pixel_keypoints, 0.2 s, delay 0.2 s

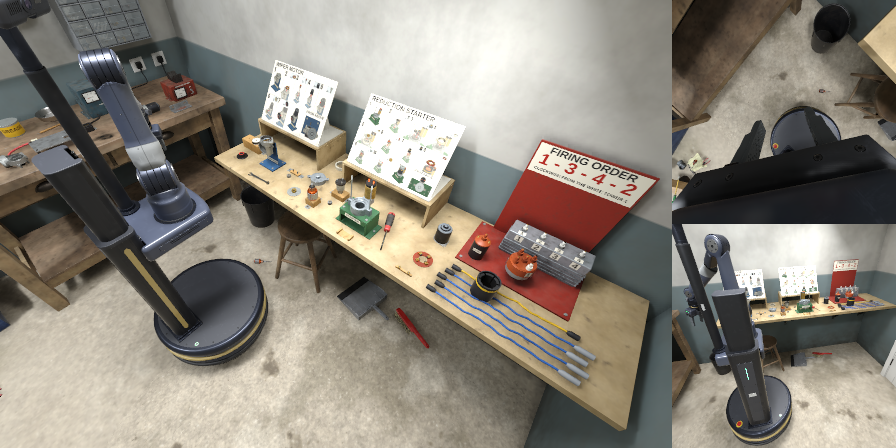R -825 -346 1405, -9 47 88, 95 -23 23, 58. Base. Camera 1771, 0 -69 -73

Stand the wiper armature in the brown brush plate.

R313370524 B500500500
